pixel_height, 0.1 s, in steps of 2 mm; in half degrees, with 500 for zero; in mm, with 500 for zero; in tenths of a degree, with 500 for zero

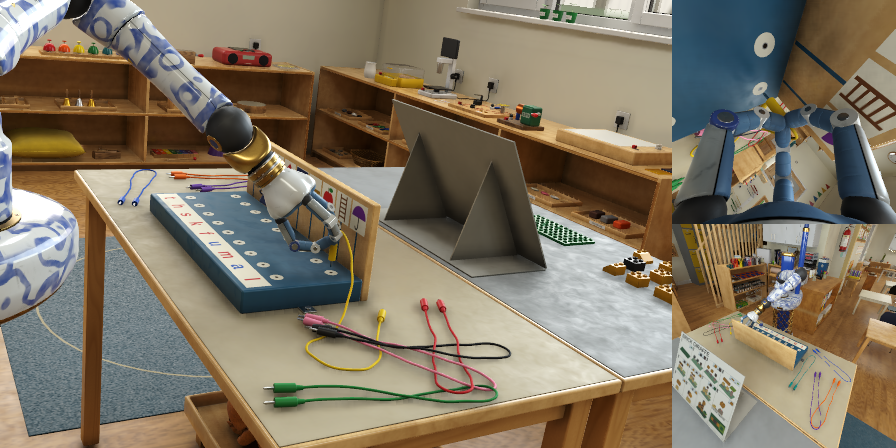R 46 411 1197, 75 66 -2, 66 -74 9, 1, tips 0 -7 130, 9 4 133, -9 3 133. Base. Camera 1244, 4 30 95, 99 -12 0

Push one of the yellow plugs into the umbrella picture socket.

R333246414499499500499t500503498i490495492m510496493
